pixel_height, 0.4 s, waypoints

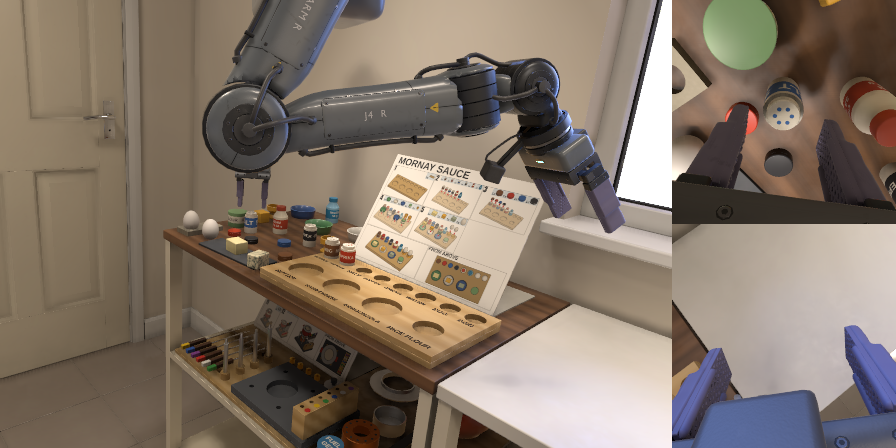R 370 158 717, 61 79 9, 25 -9 -96, 94. L -206 365 1425, 0 100 0, 100 0 5, 56. Base. Camera 453, 2 27 96, 100 -9 0

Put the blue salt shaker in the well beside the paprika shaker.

R584212294 L251203084500500500500 B500500500
